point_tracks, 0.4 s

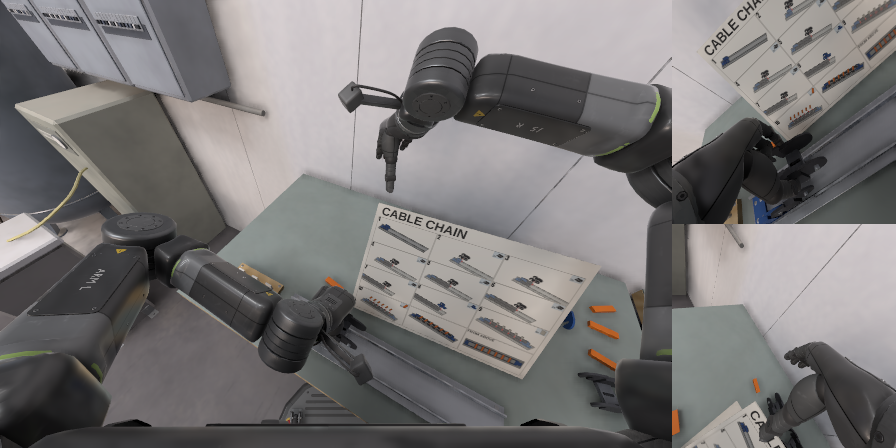R 105 -116 479, 0 67 74, 0 -74 67, 96, tips 15 -12 123, 21 106 124, 4 106 125, -13 107 122, -28 104 102. L 9 221 506, 1 68 74, -53 63 -57, 33, tips 15 -14 125, 15 -80 126, 6 -45 63, -10 -43 56, -22 -42 51. Base. Head 0 48. Camera 624, 0 -67 -74
0: (395.9, 108.7, 0.390)
1: (389.0, 185.3, 0.440)
2: (380.9, 153.3, 0.518)
3: (0.015, -0.012, 0.123)
4: (0.021, 0.106, 0.124)
5: (0.004, 0.106, 0.125)
6: (-0.013, 0.107, 0.122)
7: (-0.028, 0.104, 0.102)
10: (339.3, 298.9, 0.418)
11: (332.6, 332.8, 0.491)
12: (345.2, 311.9, 0.521)
13: (0.015, -0.014, 0.125)
14: (0.015, -0.080, 0.126)
15: (0.006, -0.045, 0.063)
16: (-0.010, -0.043, 0.056)
17: (-0.022, -0.042, 0.051)
base: (0.000, 0.000, 0.000)
head: (-0.001, 0.837)

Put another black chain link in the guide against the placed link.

0: (396.0, 108.7, 0.390)
1: (389.1, 185.2, 0.440)
2: (381.0, 153.2, 0.518)
10: (340.1, 306.9, 0.414)
11: (335.5, 337.0, 0.491)
12: (343.7, 321.1, 0.513)
13: (0.016, -0.047, 0.116)
14: (0.019, -0.046, 0.117)
16: (-0.010, -0.044, 0.056)
17: (-0.021, -0.042, 0.051)
head: (0.001, 0.837)
